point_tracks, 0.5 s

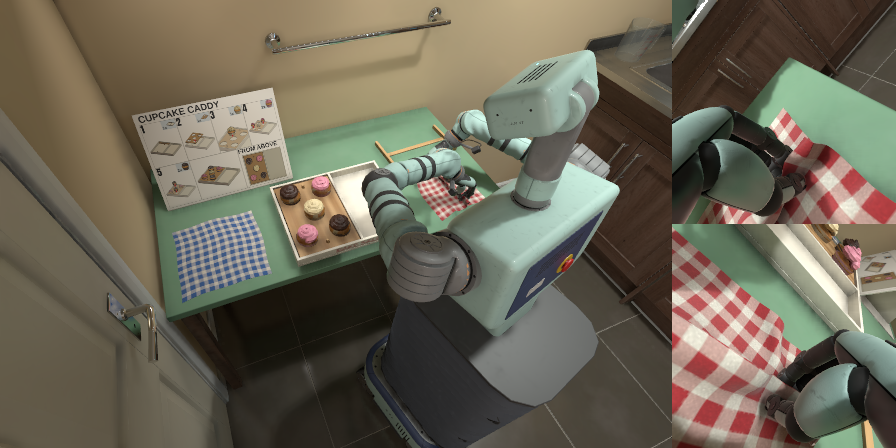R 341 -192 1314, -4 63 78, -96 19 -20, 0, tips 15 40 100, 17 52 105, 4 48 104. L 418 -86 1230, 1 61 79, -96 23 -17, 0, tips 15 -37 102, 19 -49 105, 3 -48 104. Base. Camera 1717, 2 -62 -78
0: (439.7, 142.0, 1.220)
1: (433.4, 168.5, 1.316)
2: (428.3, 169.4, 1.312)
3: (0.015, 0.040, 0.100)
4: (0.017, 0.052, 0.105)
5: (0.004, 0.048, 0.104)
10: (470.4, 171.0, 1.136)
11: (457.6, 197.8, 1.229)
12: (463.0, 196.5, 1.232)
13: (0.015, -0.037, 0.102)
14: (0.019, -0.049, 0.105)
15: (0.003, -0.048, 0.104)
base: (0.000, 0.000, 0.000)

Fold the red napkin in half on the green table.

0: (442.0, 135.4, 1.199)
1: (435.6, 162.7, 1.295)
2: (430.5, 163.6, 1.291)
3: (0.015, 0.047, 0.097)
4: (0.017, 0.038, 0.100)
5: (0.004, 0.044, 0.102)
10: (473.2, 163.8, 1.114)
11: (459.9, 191.6, 1.207)
12: (465.5, 190.3, 1.210)
13: (0.015, -0.050, 0.097)
14: (0.017, -0.036, 0.099)
15: (0.003, -0.044, 0.102)
